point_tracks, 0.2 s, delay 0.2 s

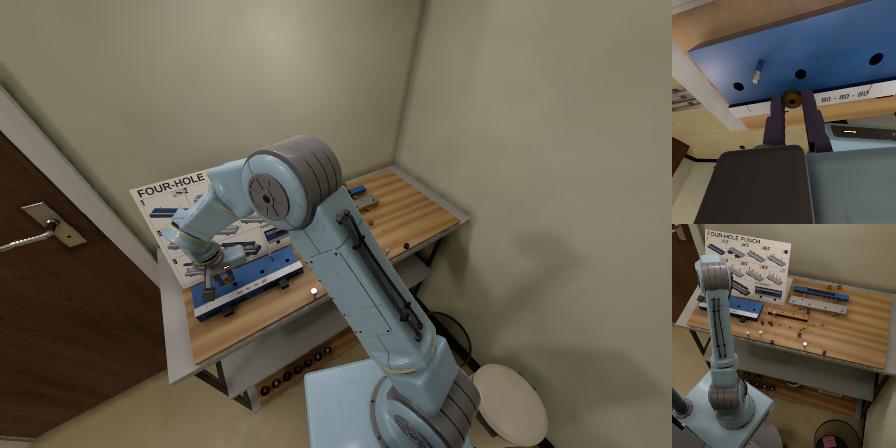R -302 151 635, 0 71 70, 86 -36 37, 18. Head -12 45. Camera 641, 0 -71 -71
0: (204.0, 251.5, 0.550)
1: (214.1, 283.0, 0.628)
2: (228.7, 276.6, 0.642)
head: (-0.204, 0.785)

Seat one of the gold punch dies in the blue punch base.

0: (174.5, 261.8, 0.534)
1: (192.2, 291.2, 0.615)
2: (200.5, 287.6, 0.622)
head: (-0.202, 0.786)
